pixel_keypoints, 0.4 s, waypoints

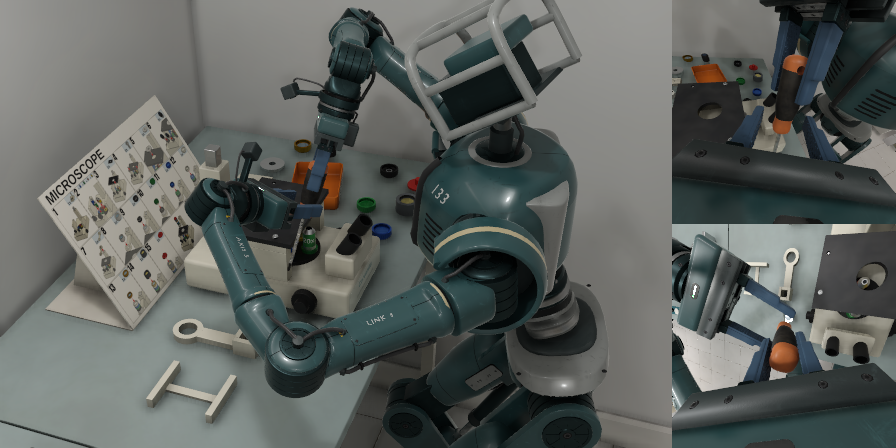R -37 -74 1617, -29 91 28, -3 -30 95, 33. L -58 -35 1618, 65 -1 76, 70 39 -60, 55. Base. Camera 1161, -1 -82 -56

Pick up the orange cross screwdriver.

R496329498475431509476426491 L389468471 B500500500
